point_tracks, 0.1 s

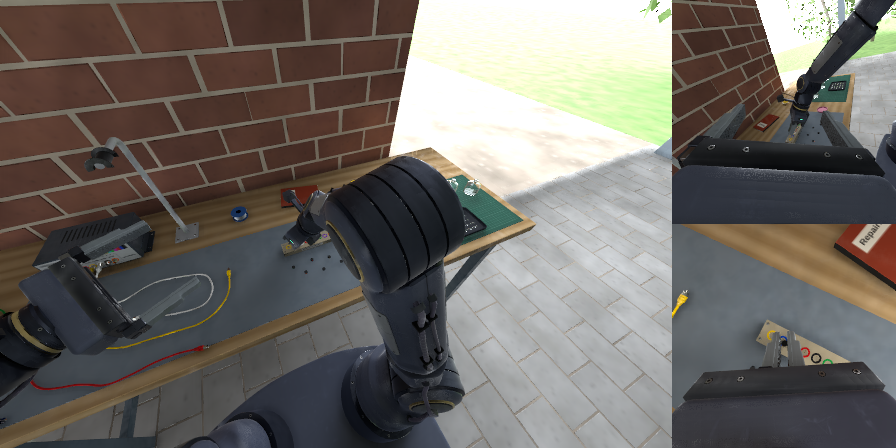R -125 45 682, -43 34 83, 58 -60 55, 9. L -255 49 333, 60 -54 59, 72 68 -11, 110. Camera 581, 0 -67 -74
0: (306.8, 224.7, 0.582)
1: (290.7, 241.0, 0.675)
2: (297.1, 235.0, 0.690)
10: (55.9, 320.6, 0.262)
11: (192.2, 287.3, 0.326)
12: (136.2, 226.2, 0.340)

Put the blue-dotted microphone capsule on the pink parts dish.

0: (316.3, 220.9, 0.570)
1: (299.3, 237.1, 0.665)
2: (305.7, 231.6, 0.679)
10: (56.1, 320.5, 0.262)
11: (192.4, 287.2, 0.326)
12: (136.3, 226.0, 0.340)
